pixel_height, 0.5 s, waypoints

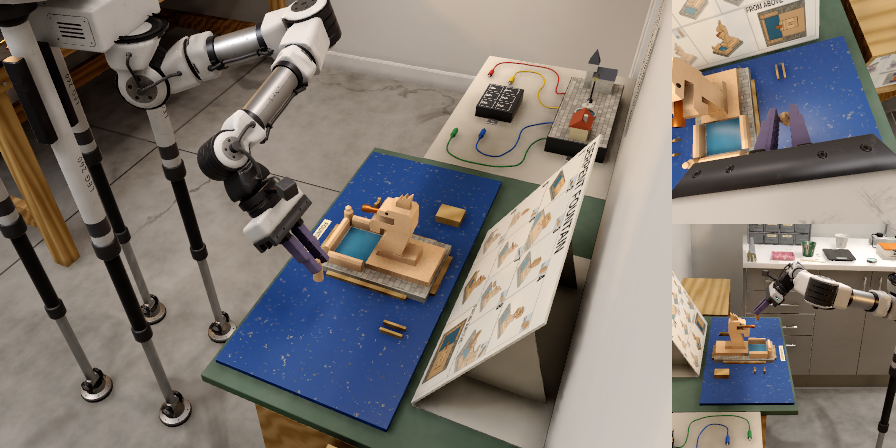R -63 687 701, 60 75 -30, -44 -1 -90, 16. Base. Camera 807, -3 66 75, 100 5 0

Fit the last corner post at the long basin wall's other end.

R320228100500500500499 B500500500
